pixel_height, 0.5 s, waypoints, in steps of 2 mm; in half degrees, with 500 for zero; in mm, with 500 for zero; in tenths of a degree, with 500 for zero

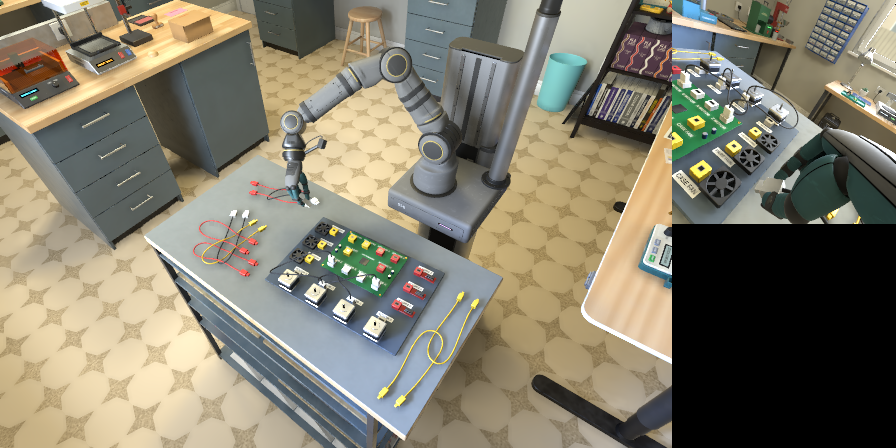R -131 802 843, 30 94 -15, -45 -1 -89, 6, tips 13 26 104, 13 52 105, 5 37 54. Base. Camera 1758, -4 73 68, 100 5 0

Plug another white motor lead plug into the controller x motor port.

R310203487511470535494t500507498i501493498m500500500
